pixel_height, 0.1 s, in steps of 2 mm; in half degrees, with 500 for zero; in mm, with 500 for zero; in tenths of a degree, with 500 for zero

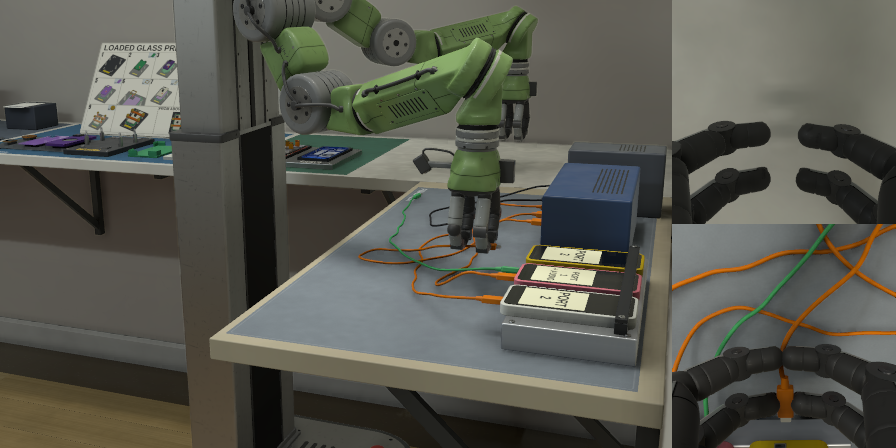R 192 359 1162, 0 100 1, 35 0 94, 0, tips 19 -7 130, 18 6 131, -18 12 130, -18 -11 130. L 398 331 1913, 0 100 0, 37 0 93, 18, tips 18 16 130, 18 -17 130, -18 -17 130, -18 17 130. Base. Camera 1251, 0 26 96, 100 2 0

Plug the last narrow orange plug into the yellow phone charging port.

R488257442499501500500t500515489i500477483m500478485r500521485 L512140460500500500499t500500500i500500500m500500500r500500500 B500500500
